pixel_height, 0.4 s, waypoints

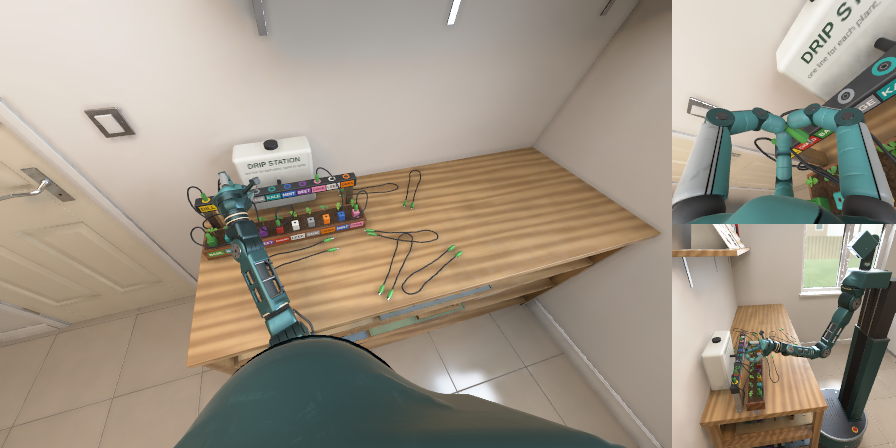R -328 461 541, -38 18 91, 15 98 -14, 7, tips 0 -8 133, 12 7 137, -12 7 137. Base. Camera 709, 0 77 64, 100 0 0

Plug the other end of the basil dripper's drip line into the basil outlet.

R233175231496516505493t500506495i480489484m519489485 B500500500
